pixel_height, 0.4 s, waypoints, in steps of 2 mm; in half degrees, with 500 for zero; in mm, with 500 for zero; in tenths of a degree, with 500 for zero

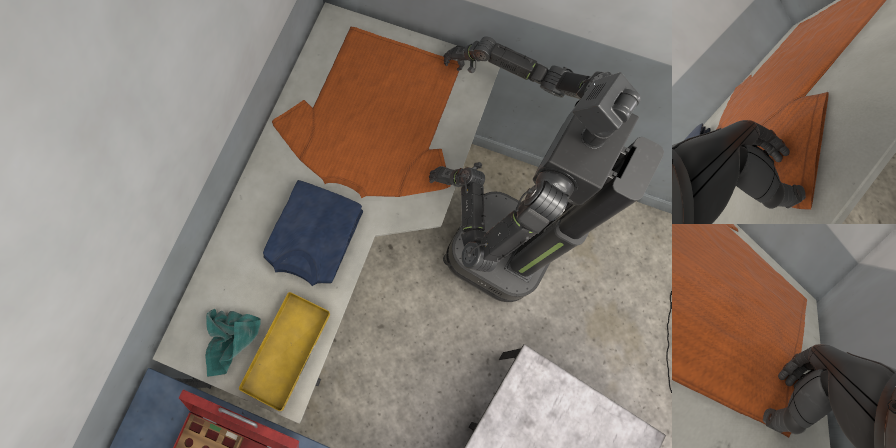R 427 2006 1264, 0 100 0, -85 0 53, 39, tips 13 14 104, 18 65 105, 3 66 105, -10 66 102, -23 68 92. L 356 2007 766, 0 100 0, 83 0 -55, 40, tips 13 -13 105, 18 -65 105, 3 -66 105, -10 -66 102, -23 -68 91. Base. Camera 2825, -3 96 28, 100 3 0

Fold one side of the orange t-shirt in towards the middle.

R452066407500500500501t500500500i500500500m500500500r500500500l500500500 L441179407500500500499t500500500i500500500m500500500r500500500 B500500500
